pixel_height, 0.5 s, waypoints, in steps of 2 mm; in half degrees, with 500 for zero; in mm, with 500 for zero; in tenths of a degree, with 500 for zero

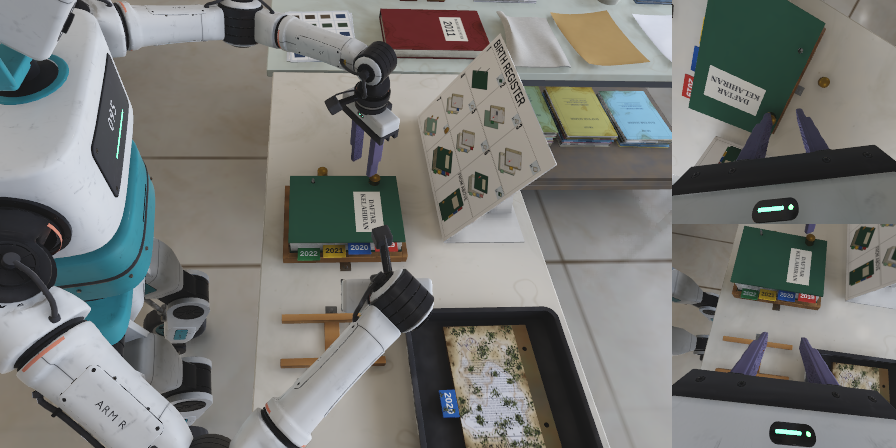R 97 732 379, -2 87 50, 100 0 4, 60. L 98 760 712, 2 100 0, -58 1 81, 46. Base. Camera 1656, 4 81 58, 100 -5 0

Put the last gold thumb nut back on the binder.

R371289462 L326144443500431501500 B500500500
